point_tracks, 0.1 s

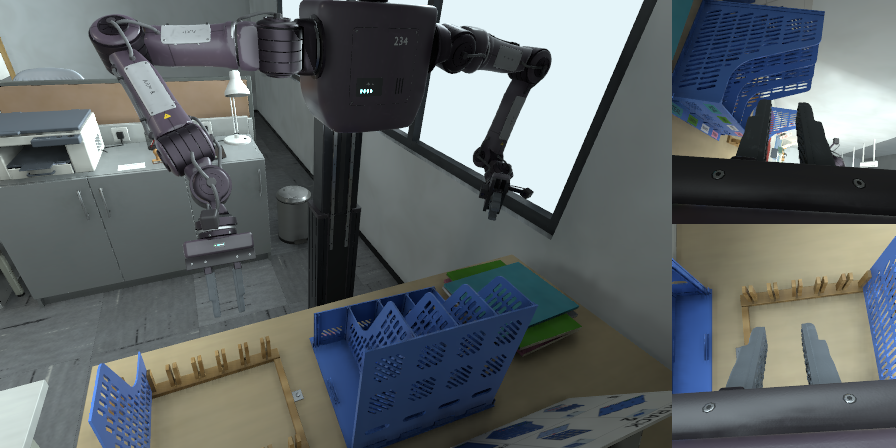R -182 142 595, 17 98 -5, -94 14 -31, 28. L 436 -33 962, -39 59 -71, -2 -77 -63, 20. Base. Camera 728, 4 -85 -53
0: (217.5, 236.8, 0.602)
1: (242.6, 303.1, 0.603)
2: (213.2, 309.3, 0.588)
10: (495.8, 188.4, 1.047)
11: (494.9, 205.0, 0.950)
12: (490.9, 216.7, 0.975)
base: (0.000, 0.000, 0.000)

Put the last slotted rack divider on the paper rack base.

0: (183.6, 242.6, 0.584)
1: (210.1, 310.6, 0.585)
2: (178.9, 317.5, 0.569)
10: (495.7, 188.4, 1.047)
11: (494.9, 205.1, 0.949)
12: (490.9, 216.7, 0.975)
